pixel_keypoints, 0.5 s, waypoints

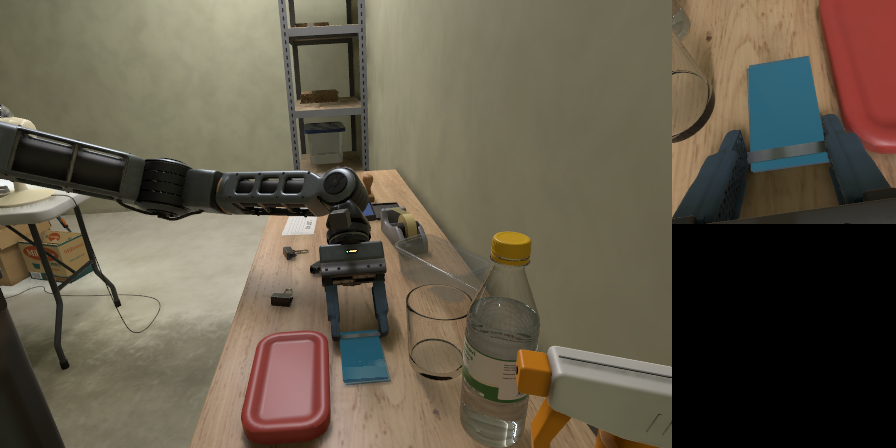R 33 147 559, 9 88 -46, -100 8 -5, 56. Camera 361, -5 -93 -36

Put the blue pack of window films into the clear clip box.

R513539501547651501497658502
